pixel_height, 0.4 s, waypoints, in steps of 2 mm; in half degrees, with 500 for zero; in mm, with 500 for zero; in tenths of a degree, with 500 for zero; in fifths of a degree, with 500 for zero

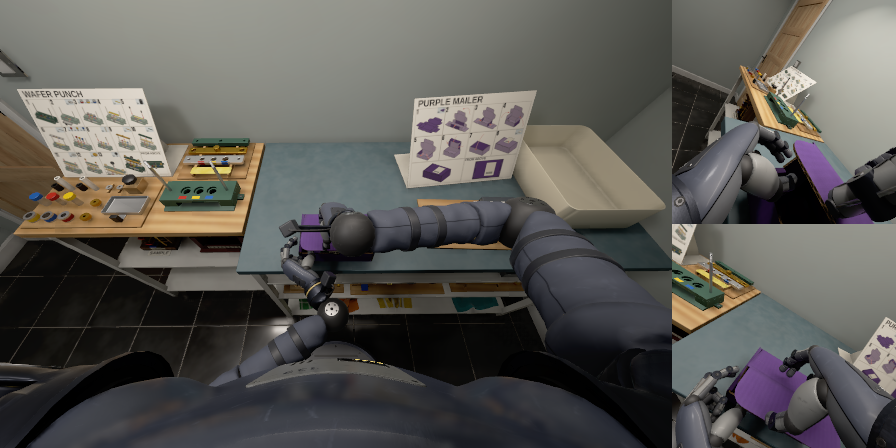R -28 504 299, -18 98 4, -4 -5 100, 60, tips 15 9 125, 24 84 125, 7 84 125, -10 40 66, -21 39 60. L -99 581 311, 5 25 97, 100 6 -7, 22, tips 15 -28 125, 24 -65 125, 7 -66 125, -10 -41 65, -21 -39 59. Base. Head 0 57. Camera 1547, 0 84 54, 100 0 0

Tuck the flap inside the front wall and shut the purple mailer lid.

R324232521500500500501t500500499i500500500m500500500r500500499l500500500 L298252485500500500501t500500500i501499500m501500500r500500501l500500501 B500500500
